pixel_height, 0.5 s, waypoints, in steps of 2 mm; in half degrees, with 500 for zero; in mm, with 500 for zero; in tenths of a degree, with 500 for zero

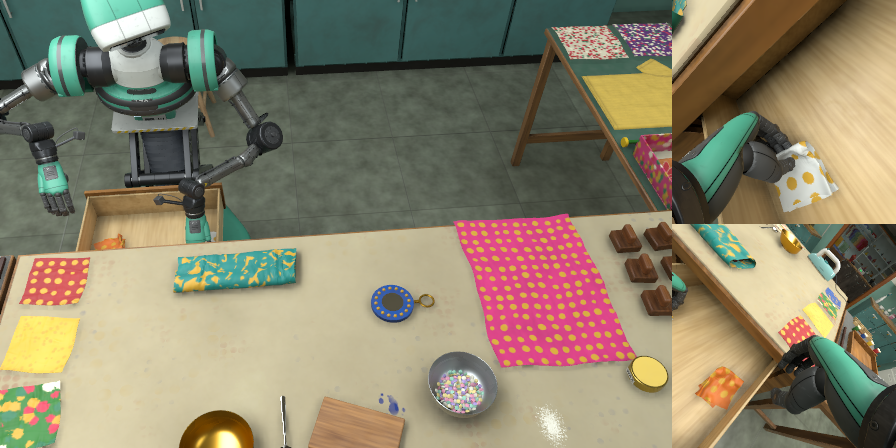R -758 1327 1241, 0 100 0, 36 0 -93, 32, tips 15 23 124, 21 70 126, 4 71 125, -13 72 122, -28 73 109. L -425 1545 1269, -3 95 30, -9 -31 95, 11, tips 15 -34 124, 21 -60 126, 4 -60 125, -13 -61 122, -29 -62 110. Base. Camera 2270, 1 75 66, 100 -1 0

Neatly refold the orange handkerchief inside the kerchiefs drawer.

R068204471500500500501t500500500i500500500m500500500r500500500l500500500 L195253362466500497511t500506500i500495500m500494500r500495499l501494500 B500500500
